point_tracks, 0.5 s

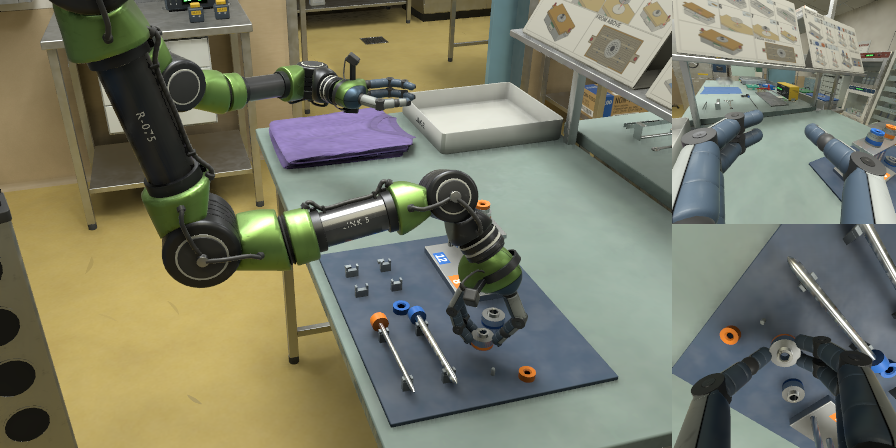R 225 166 1055, 3 86 50, -90 -19 39, 25, tips 0 -22 144, 12 20 147, -12 20 146. L 145 -265 1442, 97 10 -22, -24 49 -84, 45, tips 0 32 145, 12 -31 146, -12 -31 146. Base. Camera 735, -2 -87 -50
0: (489.2, 266.6, 0.995)
1: (497.2, 335.8, 1.047)
2: (468.5, 328.4, 1.064)
3: (0.000, -0.022, 0.144)
4: (0.012, 0.020, 0.147)
5: (-0.012, 0.020, 0.146)
10: (348.5, 92.5, 1.468)
11: (402.1, 101.1, 1.415)
12: (407.0, 90.5, 1.469)
13: (0.000, 0.032, 0.145)
14: (0.012, -0.031, 0.146)
15: (-0.012, -0.031, 0.146)
base: (0.000, 0.000, 0.000)

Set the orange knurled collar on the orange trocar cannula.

0: (495.2, 166.4, 1.015)
1: (496.0, 236.8, 1.074)
2: (476.8, 235.7, 1.077)
3: (0.000, -0.007, 0.139)
4: (0.012, 0.005, 0.142)
5: (-0.012, 0.008, 0.142)
10: (348.3, 92.5, 1.469)
11: (401.9, 101.1, 1.415)
12: (406.8, 90.5, 1.470)
13: (0.000, 0.031, 0.146)
